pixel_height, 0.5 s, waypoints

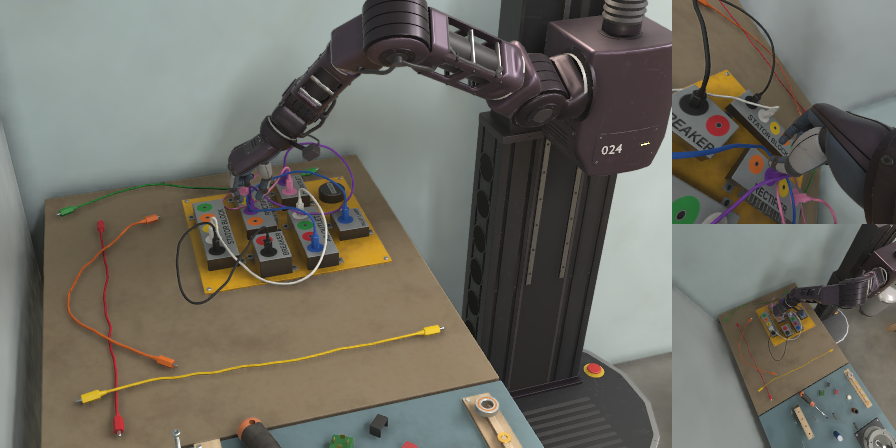R -156 746 1234, -6 98 17, -96 -1 -27, 10, tips 12 23 105, 13 55 105, 5 37 62, -8 34 56, -18 33 50. Base. Camera 829, -1 55 84, 100 1 0

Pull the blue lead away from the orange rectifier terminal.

R249208055500500500499t500500500i500500500m500500500r500500499l500500500 B500500500
